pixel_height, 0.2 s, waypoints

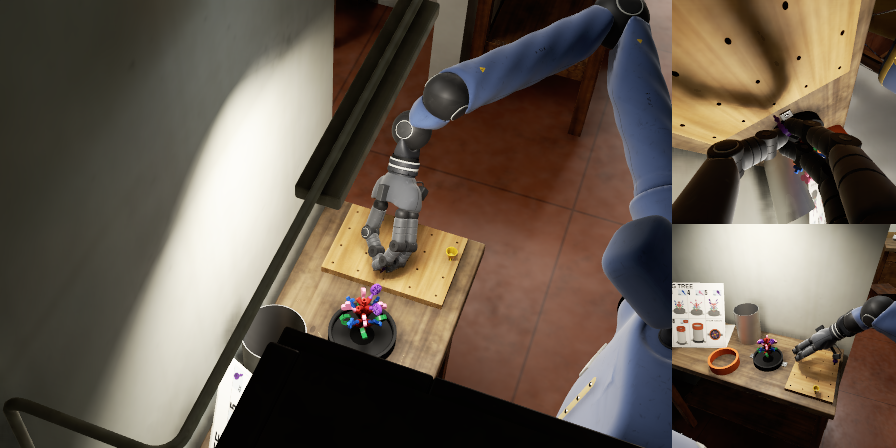R 114 1597 1207, -20 75 -63, 65 -38 -66, 0, tips 0 -6 174, 15 9 177, -15 3 175. Camera 1655, 1 78 63, 100 -2 0

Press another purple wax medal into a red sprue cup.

R379254095506507493500t500522487i500478489m500485492
